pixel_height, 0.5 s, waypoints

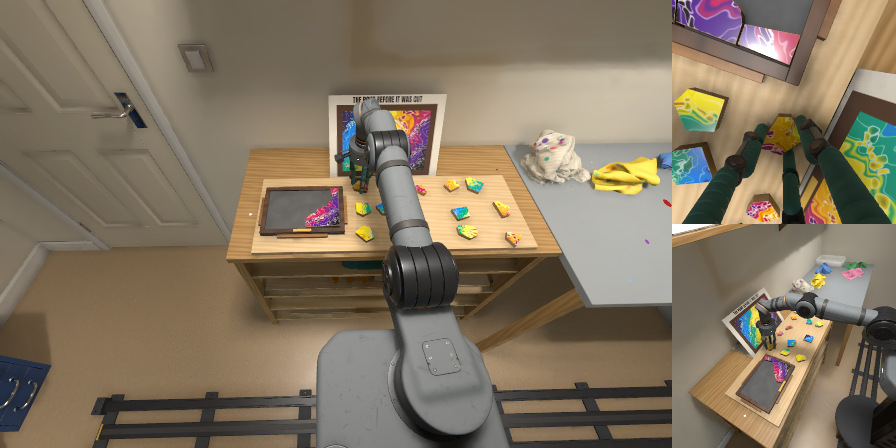R 92 775 729, 0 100 3, -89 -1 45, 44. Base. Camera 814, 0 82 58, 100 0 0

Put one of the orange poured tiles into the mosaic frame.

R358178070500502500494 B500500500
